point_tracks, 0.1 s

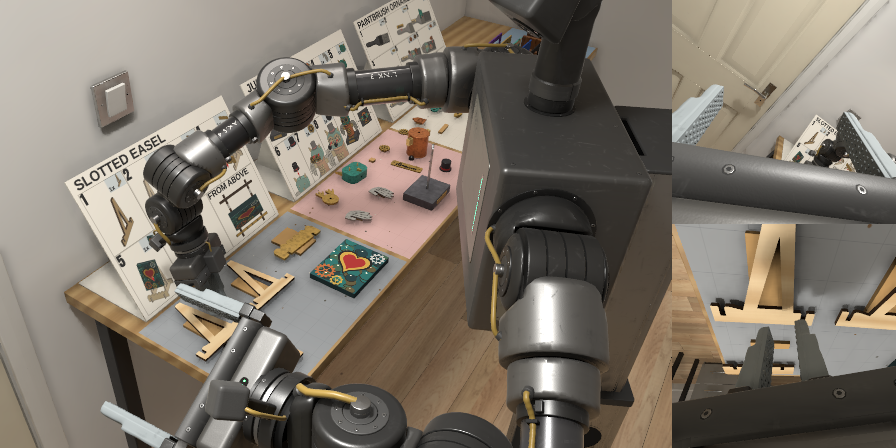R -219 146 1238, 27 84 46, 27 -53 81, 22. L -163 116 607, -86 -27 43, 44 -81 38, 110. Base. Camera 1791, 3 -79 -61
0: (192.4, 248.6, 1.183)
1: (211.7, 309.6, 1.221)
2: (221.1, 295.4, 1.255)
10: (263.3, 402.7, 0.555)
11: (192.4, 290.5, 0.631)
12: (113.9, 418.0, 0.582)
base: (0.000, 0.000, 0.000)

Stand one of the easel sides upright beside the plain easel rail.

0: (183.2, 243.9, 1.193)
1: (203.9, 304.8, 1.229)
2: (216.2, 290.9, 1.260)
10: (263.0, 402.8, 0.555)
11: (192.1, 290.4, 0.631)
12: (113.4, 418.0, 0.581)
